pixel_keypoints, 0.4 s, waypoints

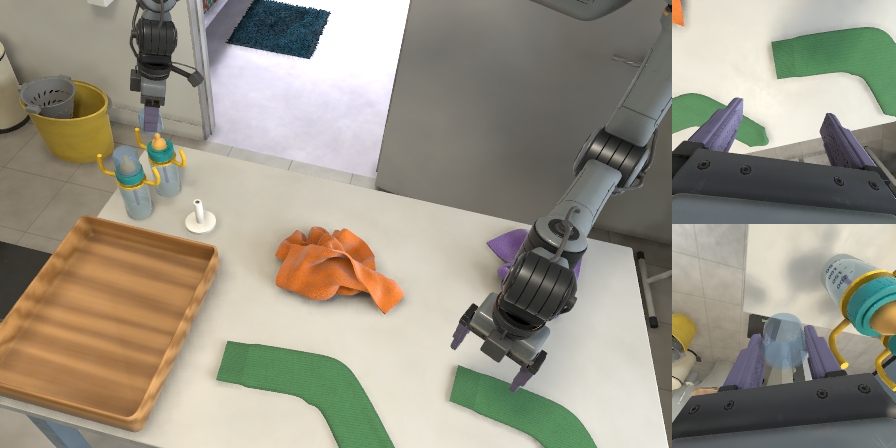R -422 -241 1209, -30 65 70, 21 76 -62, 49. L 236 212 827, -9 65 76, 77 53 -36, 94. Base. Camera 926, 9 -65 -76

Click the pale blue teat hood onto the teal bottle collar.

R315239438309303437315327442 L675642500 B500500500
